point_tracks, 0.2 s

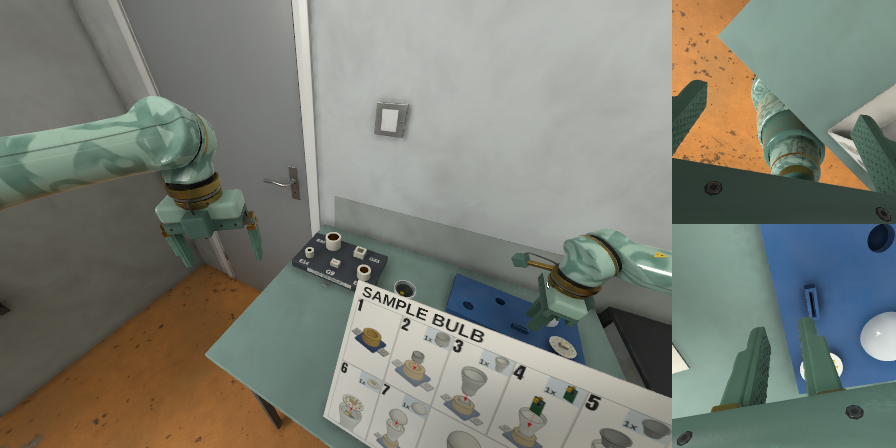R 455 219 514, -1 80 60, 53 -51 68, 23. L -203 57 408, 0 80 60, 99 -9 11, 110. Base. Camera 589, 0 -80 -60
0: (566.2, 285.3, 0.442)
1: (533.8, 325.9, 0.500)
2: (532.5, 310.9, 0.529)
10: (199.2, 197.1, 0.335)
11: (260.0, 250.7, 0.415)
12: (185.3, 258.0, 0.401)
base: (0.000, 0.000, 0.000)

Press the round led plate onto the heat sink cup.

0: (591.9, 295.8, 0.439)
1: (556.4, 335.4, 0.496)
2: (554.2, 320.0, 0.525)
10: (199.1, 197.1, 0.335)
11: (259.9, 250.7, 0.415)
12: (185.2, 257.9, 0.400)
